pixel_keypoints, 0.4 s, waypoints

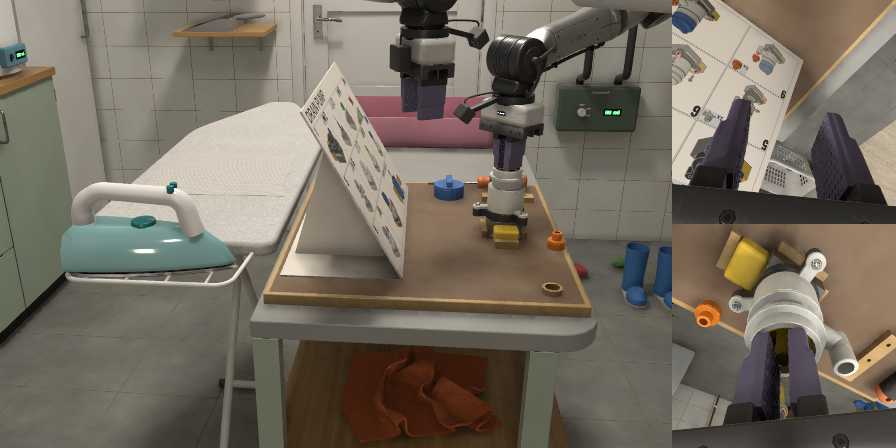R 296 -109 1242, 1 93 37, -61 -29 74, 10. L 128 -174 1075, 1 93 37, 33 35 -88, 46. Base. Camera 523, -1 -93 -38

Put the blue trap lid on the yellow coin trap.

R675300500680407496660399503 B500500500
